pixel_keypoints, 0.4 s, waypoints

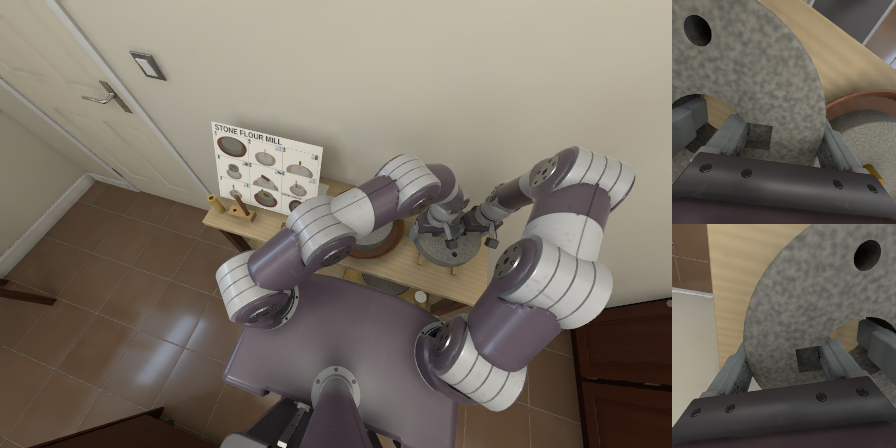R 435 36 823, 0 46 89, -100 3 -2, 75. L 298 41 824, 1 47 88, -100 2 0, 76. Base. Head 17 62. Camera 867, -1 -46 -89

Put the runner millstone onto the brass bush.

R609458454608491455581486465 L561448469539477477565482469 B500500500
